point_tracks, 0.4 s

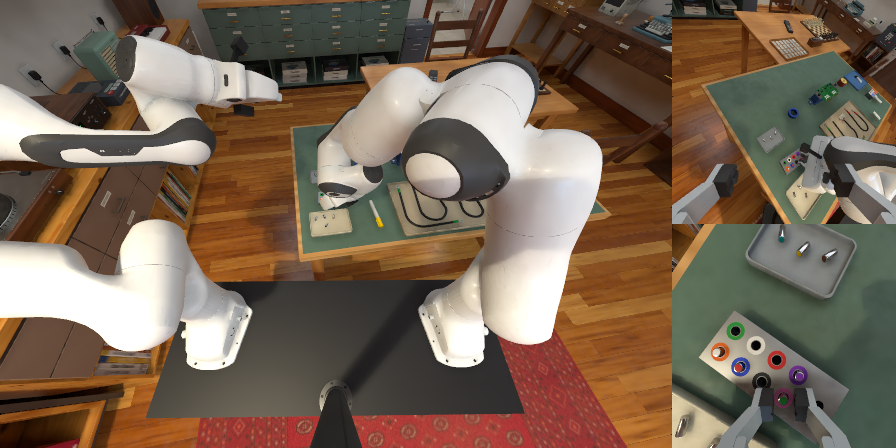R 17 -108 867, -30 13 95, 80 -50 32, 17. L -190 -334 594, 57 -21 79, 82 23 -53, 80. Camera 701, 0 -54 -84
0: (350.7, 186.5, 0.753)
1: (335.5, 197.4, 0.861)
2: (343.1, 193.0, 0.873)
10: (219.0, 84.8, 0.499)
11: (276.2, 95.9, 0.568)
12: (251.6, 98.4, 0.621)

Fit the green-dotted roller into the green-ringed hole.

0: (350.6, 186.5, 0.753)
1: (337.2, 196.4, 0.864)
2: (341.3, 194.0, 0.870)
10: (218.9, 84.8, 0.499)
11: (276.2, 95.9, 0.568)
12: (251.6, 98.4, 0.621)
